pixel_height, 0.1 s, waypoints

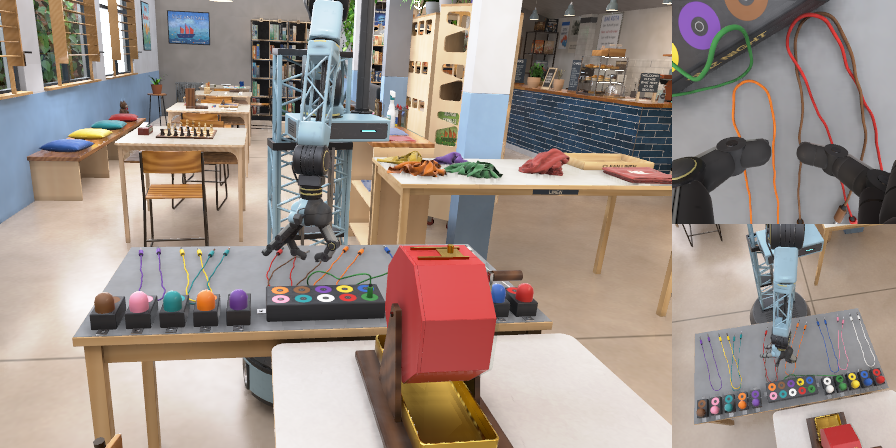R -48 543 1366, 2 100 -4, -92 3 38, 25, tips 0 -25 158, 30 125 157, 0 23 160, -30 123 159. Base. Camera 614, 1 31 95, 100 -4 0

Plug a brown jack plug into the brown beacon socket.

R303266040512504502501t500500500i500500500m500500500r500502498 B500500500
